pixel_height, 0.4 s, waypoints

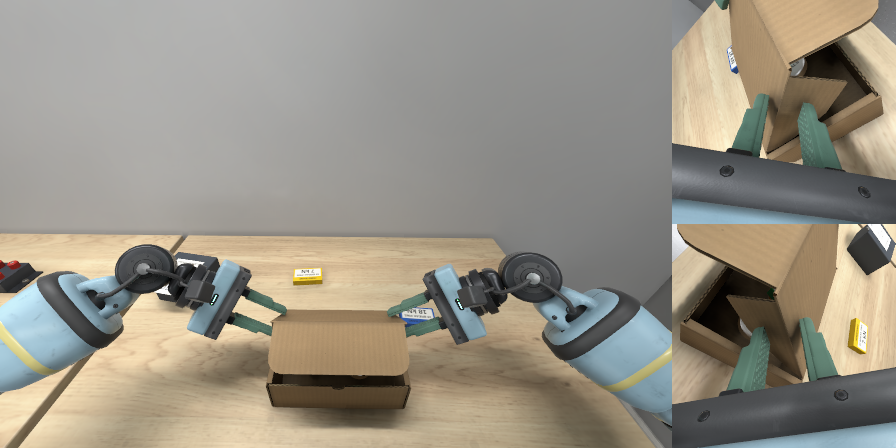R 112 404 298, -81 59 5, -43 -64 63, 30. L -109 398 298, 81 58 1, -46 65 -61, 29. Base. Camera 550, 0 56 83, 100 0 0

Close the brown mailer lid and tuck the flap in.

R399334126530488483498 L273331134531511515499 B500500500
